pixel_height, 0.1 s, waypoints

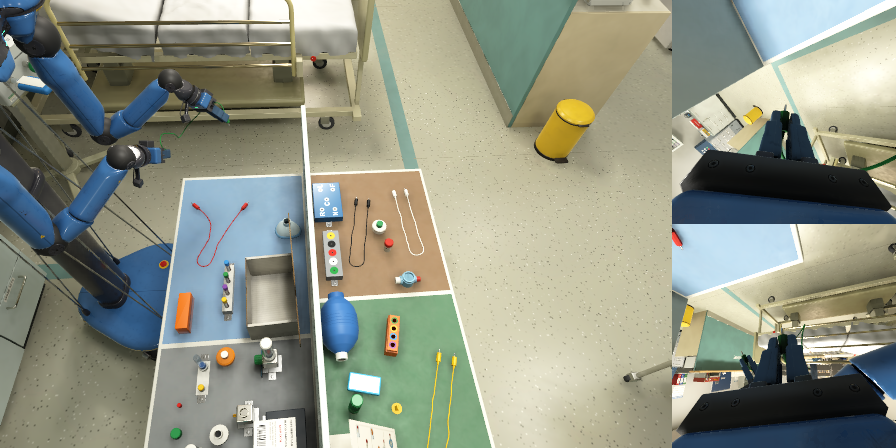R -541 1076 989, 19 67 71, -98 14 14, 13. L -368 1074 1174, 62 78 11, -70 49 52, 13. Base. Camera 1338, 4 83 55, 100 -4 0

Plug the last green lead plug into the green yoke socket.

R163153261500500500487 L222117264499499501488 B500500500
